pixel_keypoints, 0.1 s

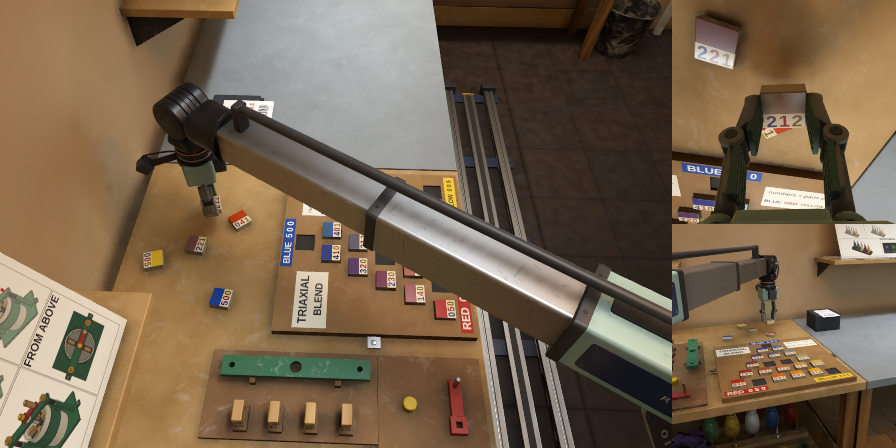R -247 -45 1010, 0 60 80, -22 -78 59, 35. Base. Camera 842, 0 -60 -80

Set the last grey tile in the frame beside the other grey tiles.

R396403491407481494405453489 B500500500
